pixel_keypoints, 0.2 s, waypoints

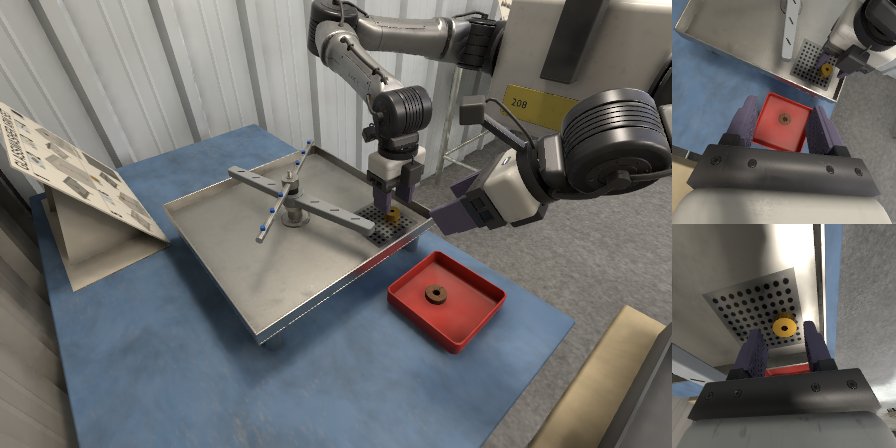R 111 -49 654, 3 76 65, 81 -40 43, 46. L 159 -24 446, -55 29 78, 58 -54 61, 60. Camera 506, -3 -76 -64

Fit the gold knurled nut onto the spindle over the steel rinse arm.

R561378501543472501568453501 L712415500628451500606496500
